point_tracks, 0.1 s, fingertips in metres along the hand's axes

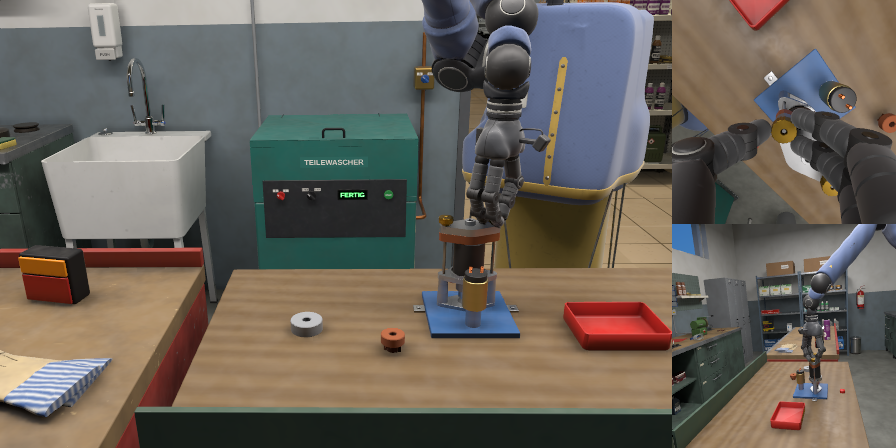R 298 -22 1132, 2 94 34, -70 25 -67, 19, tips 0 -24 177, 15 16 178, -15 18 179. Base. Camera 578, -2 -94 -34
0: (500.1, 148.1, 1.091)
1: (500.5, 208.9, 1.145)
2: (489.5, 214.0, 1.119)
3 thumb: (0.000, -0.024, 0.177)
4 index: (0.015, 0.016, 0.178)
5 middle: (-0.015, 0.018, 0.179)
base: (0.000, 0.000, 0.000)

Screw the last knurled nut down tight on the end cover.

0: (500.3, 148.2, 1.091)
1: (499.7, 210.3, 1.138)
2: (491.2, 212.6, 1.126)
3 thumb: (0.000, -0.012, 0.172)
4 index: (0.015, 0.008, 0.174)
5 middle: (-0.015, 0.008, 0.175)
